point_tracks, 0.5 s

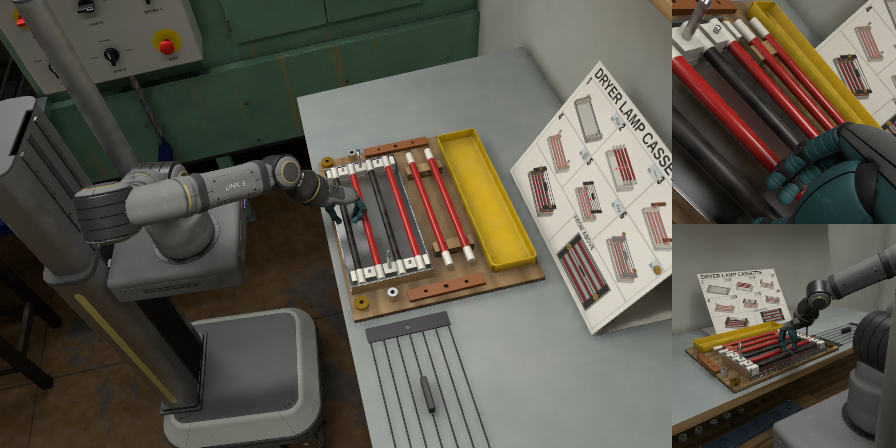R 22 -13 1238, 13 62 78, 97 -23 1, 20, tips 13 23 105, 20 56 105, 5 55 105. Base. Camera 1009, -13 -62 -78
0: (338.1, 178.5, 1.145)
1: (336.2, 219.1, 1.238)
2: (354.8, 214.8, 1.239)
3: (0.013, 0.023, 0.105)
4: (0.020, 0.056, 0.105)
5: (0.005, 0.055, 0.105)
base: (0.000, 0.000, 0.000)

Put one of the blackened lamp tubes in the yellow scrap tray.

0: (338.3, 181.8, 1.153)
1: (341.1, 220.8, 1.246)
2: (350.3, 218.7, 1.246)
3: (0.013, 0.029, 0.104)
4: (0.020, 0.051, 0.105)
5: (0.005, 0.049, 0.105)
